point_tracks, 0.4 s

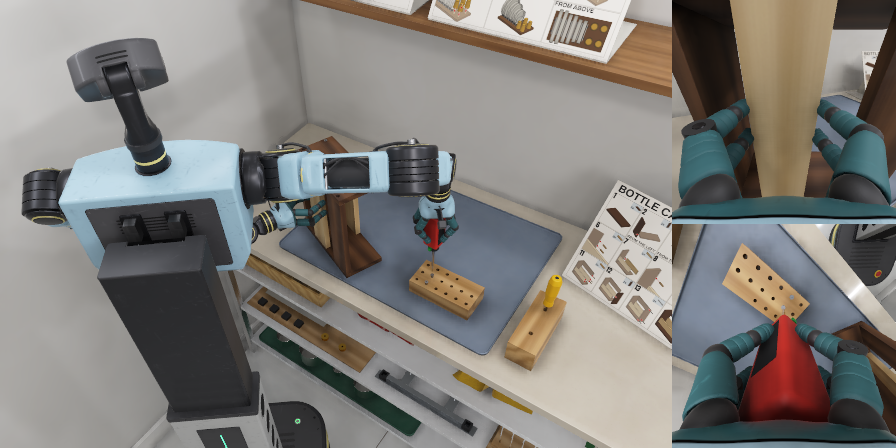R 249 24 1466, 7 69 72, -100 7 3, 20, tips 20 -17 129, 19 19 130, -19 16 129, -19 -16 129. L -58 -66 1633, 86 -40 31, 50 59 -64, 62, tips 19 38 130, 19 -40 131, -19 -40 131, -19 38 131. Base. Camera 1291, -8 -70 -71
0: (436.1, 198.0, 1.380)
1: (441.4, 231.8, 1.466)
2: (425.6, 233.0, 1.467)
3: (0.020, -0.017, 0.129)
4: (0.019, 0.019, 0.130)
5: (-0.019, 0.016, 0.129)
6: (-0.019, -0.016, 0.129)
10: (276.2, 216.6, 1.596)
11: (321.4, 208.0, 1.607)
12: (307.4, 191.6, 1.660)
13: (0.019, 0.038, 0.130)
14: (0.019, -0.040, 0.131)
15: (-0.019, -0.040, 0.131)
16: (-0.019, 0.038, 0.131)
base: (0.000, 0.000, 0.000)

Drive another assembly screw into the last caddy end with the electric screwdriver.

0: (436.2, 200.3, 1.386)
1: (438.7, 234.0, 1.472)
2: (429.0, 234.8, 1.472)
3: (0.019, 0.014, 0.110)
4: (0.020, -0.027, 0.094)
5: (-0.019, -0.027, 0.095)
6: (-0.019, 0.028, 0.095)
10: (276.4, 216.6, 1.596)
11: (320.3, 206.4, 1.612)
12: (308.7, 193.0, 1.655)
13: (0.019, 0.000, 0.118)
14: (0.019, 0.017, 0.103)
15: (-0.018, 0.017, 0.104)
16: (-0.018, -0.017, 0.104)
